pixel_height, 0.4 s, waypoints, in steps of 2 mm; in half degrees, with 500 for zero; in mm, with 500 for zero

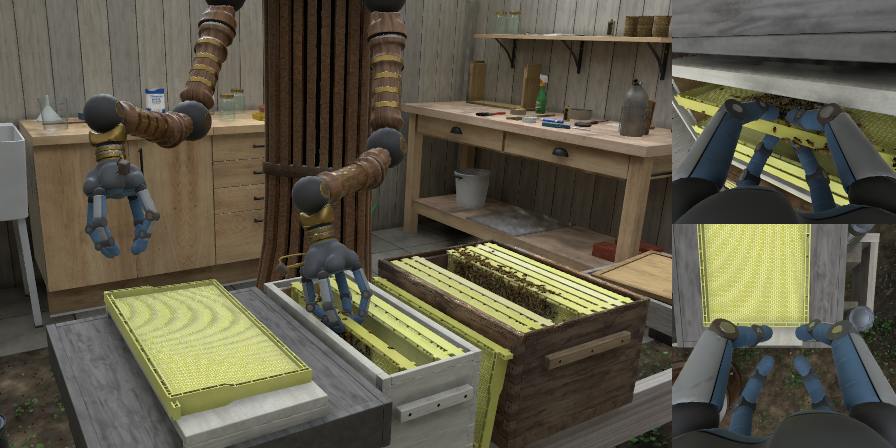R -425 433 1265, 20 92 -34, -94 27 20, 52, tips 0 -36 179, 36 0 179, 0 36 179, -36 0 179. L 30 593 1263, 27 91 -31, -92 34 20, 24, tips 0 19 177, 26 3 177, -3 -25 177, -18 -1 177. Camera 1319, 1 28 96, 100 -2 0

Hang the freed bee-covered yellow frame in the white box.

R127265424500500500501t500500500i500500499m500500500r500500499 L343322363500500500506t500504500i504500500m501497500r497501500
